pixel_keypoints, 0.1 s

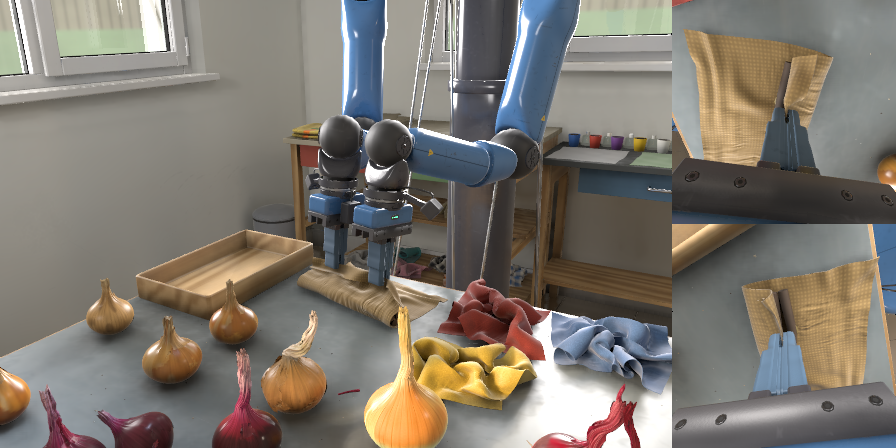R -2 66 1062, -5 97 23, 73 -13 67, 2. L 72 88 983, -5 97 23, -73 12 -67, 3. Base. Camera 452, -3 -95 -31

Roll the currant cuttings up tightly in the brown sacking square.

R504461507494559504505555507 L550478507538584504549579507 B500500500
